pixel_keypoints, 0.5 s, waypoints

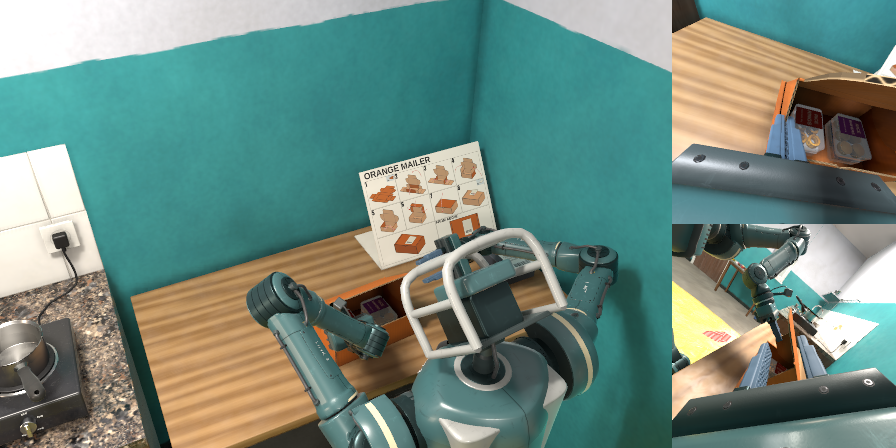R 224 118 1615, -82 34 -46, -37 -93 -4, 38. L -3 251 1583, -39 -1 92, 87 -32 37, 2. Base. Camera 1252, -3 -81 -58

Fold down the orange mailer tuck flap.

R607552487573579480571568482 L517662501500649500494652501 B500500500
